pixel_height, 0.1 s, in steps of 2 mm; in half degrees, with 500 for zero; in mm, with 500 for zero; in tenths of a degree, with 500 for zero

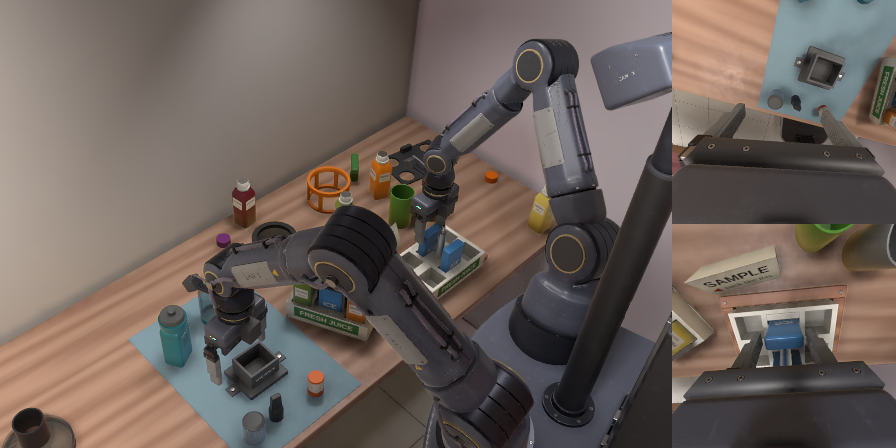R 261 1227 1292, 0 100 0, 72 0 69, 64. L -135 1130 852, 0 100 0, 57 0 82, 110. Base. Camera 2092, 2 68 73, 100 -4 0

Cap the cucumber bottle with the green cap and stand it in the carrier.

R433214450500493500500 L237355481500500500500
